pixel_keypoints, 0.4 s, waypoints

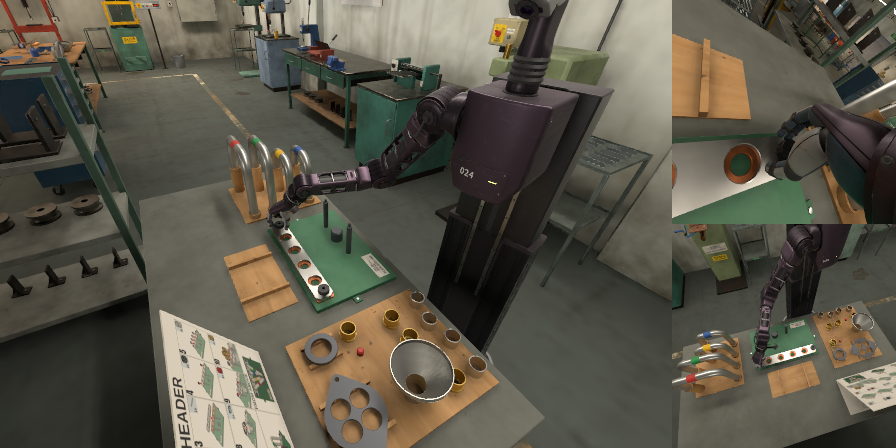R -205 9 1146, -1 80 60, -97 -14 18, 36, tips 13 15 105, 20 63 105, 5 65 106, -9 34 55, -18 32 50. Base. Camera 741, 1 -80 -60

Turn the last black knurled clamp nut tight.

R437457515447499516435497512t500500500i500500500m500498500r500500499l500500500 B500500500
